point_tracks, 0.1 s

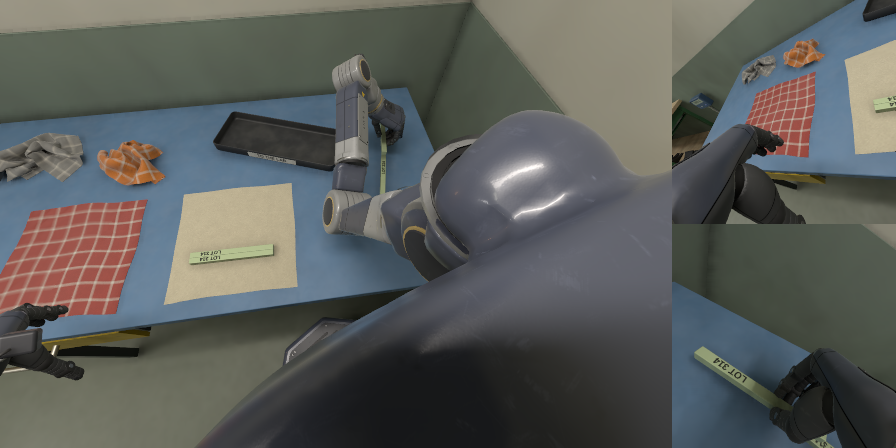R 145 -270 759, -1 33 94, 100 -3 3, 8, tips 15 33 124, 20 57 126, 4 56 125, -12 55 121, -28 53 109. L -439 190 411, 0 47 88, 64 68 -36, 96, tips 15 12 123, 21 -106 124, 4 -106 125, -13 -107 122, -28 -104 102. Base. Head -40 62. Camera 1452, 0 -47 -88
0: (392.6, 101.1, 0.646)
1: (378.8, 132.8, 0.759)
2: (388.1, 132.6, 0.759)
3: (0.015, 0.033, 0.124)
4: (0.020, 0.057, 0.126)
5: (0.004, 0.056, 0.125)
6: (-0.012, 0.055, 0.121)
7: (-0.028, 0.053, 0.109)
10: (-30.5, 333.9, 0.305)
11: (73.6, 371.8, 0.390)
12: (55.1, 311.4, 0.432)
13: (0.015, 0.012, 0.123)
14: (0.021, -0.106, 0.124)
15: (0.004, -0.106, 0.125)
16: (-0.013, -0.107, 0.122)
17: (-0.028, -0.104, 0.102)
base: (0.000, 0.000, 0.000)
head: (-0.698, 1.083)

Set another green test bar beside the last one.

0: (396.5, 110.1, 0.631)
1: (383.2, 141.0, 0.744)
2: (390.0, 140.9, 0.744)
3: (0.017, 0.059, 0.114)
4: (0.020, 0.039, 0.118)
5: (0.004, 0.048, 0.121)
6: (-0.012, 0.053, 0.120)
10: (-30.5, 334.0, 0.305)
11: (73.6, 371.8, 0.390)
12: (55.0, 311.3, 0.432)
